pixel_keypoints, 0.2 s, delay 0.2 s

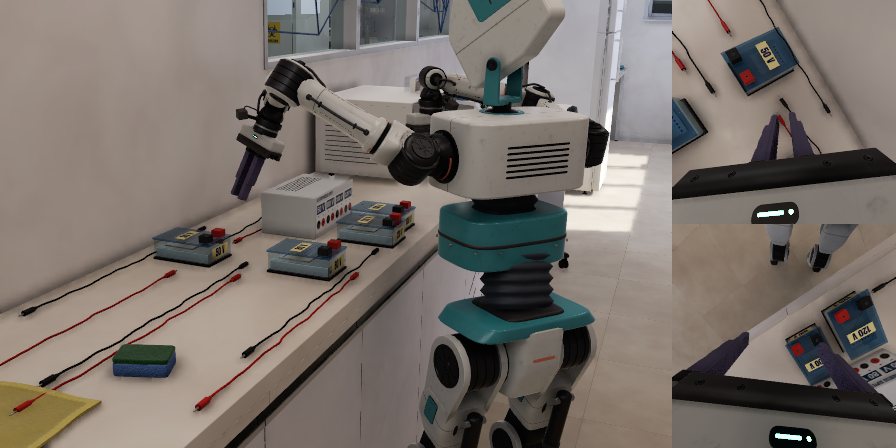R 253 -139 2232, -1 96 27, -90 11 -43, 128. L -246 -79 2079, -39 90 19, -65 -42 63, 20. Base. Camera 1538, 1 -96 -27

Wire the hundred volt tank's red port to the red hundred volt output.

R592358500613420500568426500 L415409521396473508408478511 B500500500
